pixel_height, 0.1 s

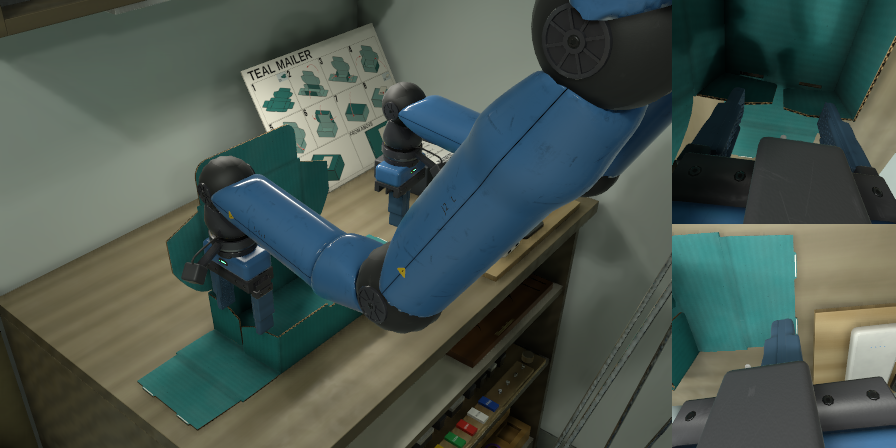R 106 698 1135, -1 100 1, 57 0 82, 0. L -144 691 863, 2 100 5, 74 1 -68, 76. Base. Camera 774, -1 53 85, 100 1 0

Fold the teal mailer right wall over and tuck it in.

R401220057501513497501 L245319067499500499501 B500500500
